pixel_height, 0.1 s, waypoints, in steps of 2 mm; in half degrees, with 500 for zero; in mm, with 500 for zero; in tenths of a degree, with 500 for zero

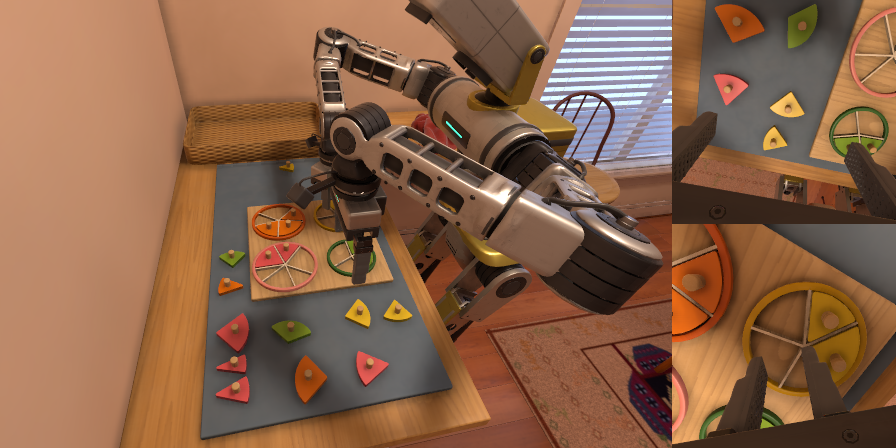R 12 572 746, 0 100 0, 60 0 80, 31. L 40 420 420, 0 100 0, -22 0 98, 110. Base. Camera 1497, 3 66 75, 100 -4 0

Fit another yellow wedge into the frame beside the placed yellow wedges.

R312178462500498500500 L348248538 B500500500
